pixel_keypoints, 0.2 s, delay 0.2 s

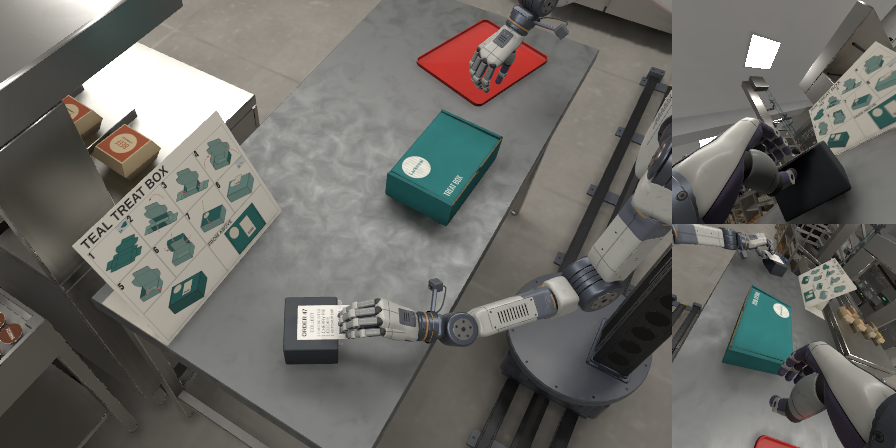R 395 -357 1495, 0 58 81, -82 46 -33, 31, tips 15 24 125, 21 70 125, 4 70 126, -12 71 122, -28 72 109. L 25 197 1203, -91 25 33, 42 53 74, 21, tips 15 -29 124, 21 -64 126, 4 -64 126, -12 -65 122, -28 -68 109. Base. Camera 2010, 0 -58 -81

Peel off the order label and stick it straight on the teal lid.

R665230500660284500648293501t500500500i500499500m500501500r500500500l500500500 L567625500514648497508639504t500495500i500506500m500506500r500506500l500505500
